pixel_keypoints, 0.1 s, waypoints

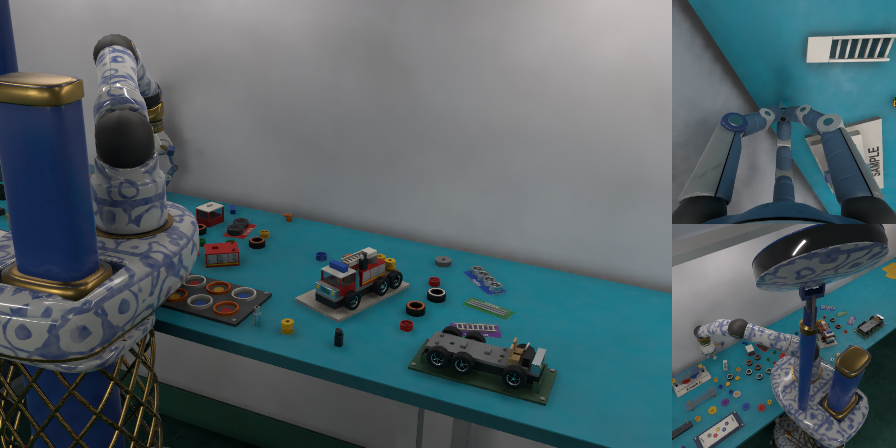R -486 -117 2099, 4 90 43, -98 11 -14, 6, tips 0 -11 146, 8 5 146, -10 6 146. Base. Camera 757, 2 -92 -39

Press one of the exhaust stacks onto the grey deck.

R319375500329435500322436500t500506497i492496496m508496496 B500500500
